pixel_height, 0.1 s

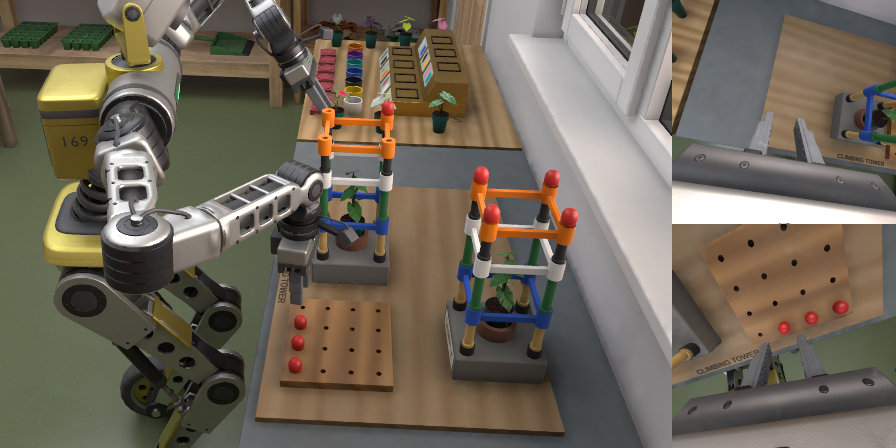R -43 741 901, 0 100 0, -18 0 -98, 36. L -8 617 1376, 53 85 -2, -4 0 -100, 30. Base. Camera 854, 1 56 83, 100 -3 0

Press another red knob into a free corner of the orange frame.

R299307071500500500500 L324105236 B500500500
